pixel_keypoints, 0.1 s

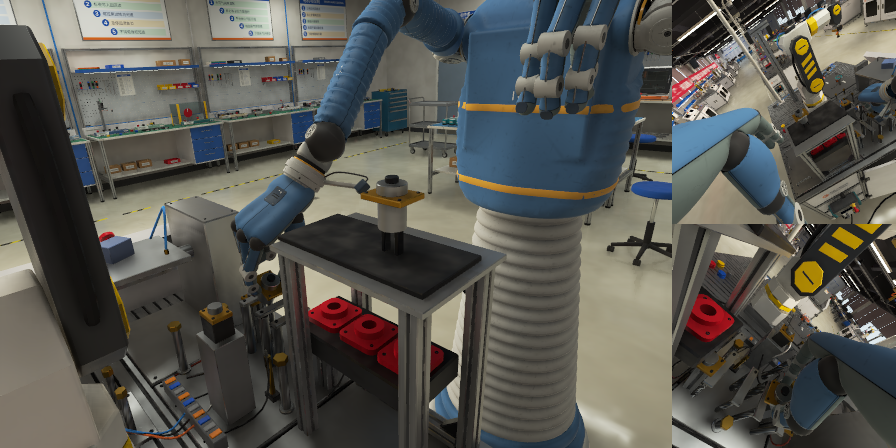R -141 119 875, -12 86 50, -73 27 -63, 25, tips 27 40 197, 27 110 199, 11 72 101, -18 68 90. L 316 -185 575, 6 93 36, 72 -28 63, 154, tips 27 17 196, 37 -167 198, 7 -168 200, -22 -169 194. Camera 1498, -6 -93 -35

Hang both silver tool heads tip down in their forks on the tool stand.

R427499518437573498425580509t501521495i503479495m500500500r500500500 L737157501745295500698310500
